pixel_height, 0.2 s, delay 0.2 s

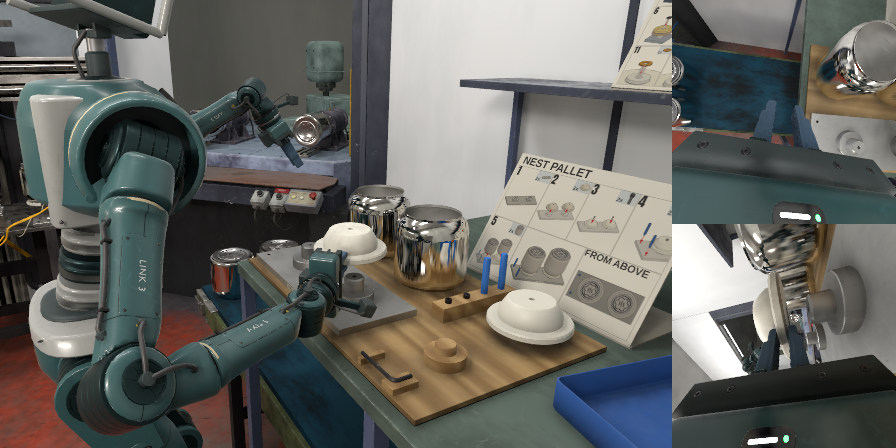R 11 384 940, 28 -2 96, 0 100 2, 14. L -104 279 1378, 49 85 19, 37 0 -93, 24. Base. Camera 497, 0 31 95, 100 0 0

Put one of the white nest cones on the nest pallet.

R312245114502505499486 L295160218500500500500 B500500500
